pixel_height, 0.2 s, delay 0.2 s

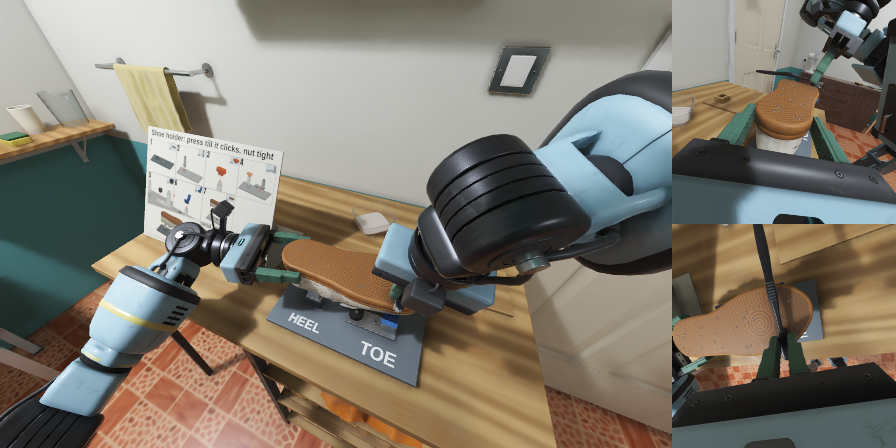R 96 291 196, -5 95 31, 91 17 -38, 12. L -66 325 295, 99 2 -15, -15 2 -99, 75. Base. Camera 466, 0 64 77, 100 0 0

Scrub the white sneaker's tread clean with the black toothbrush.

R409275173500500500488 L299257140499499500491 B500500500
